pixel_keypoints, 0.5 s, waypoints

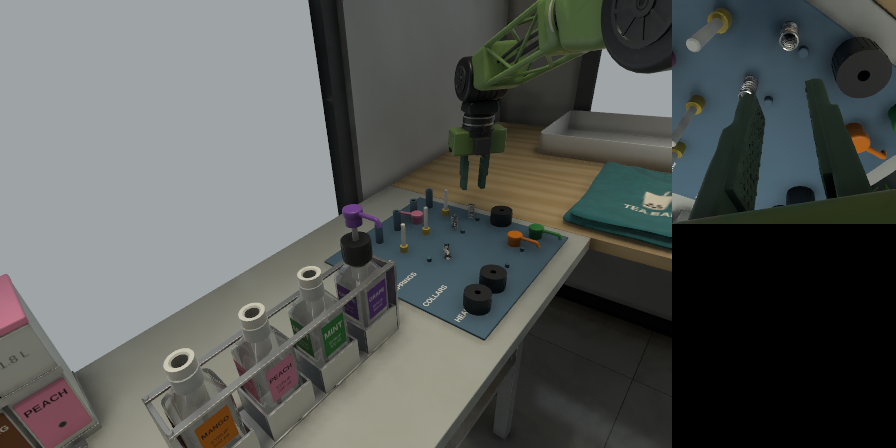R 315 -82 911, 7 89 45, 100 -8 -1, 30. Base. Camera 500, -13 -86 -49

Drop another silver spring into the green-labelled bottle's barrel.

R638374509624450513646445513 B500500500
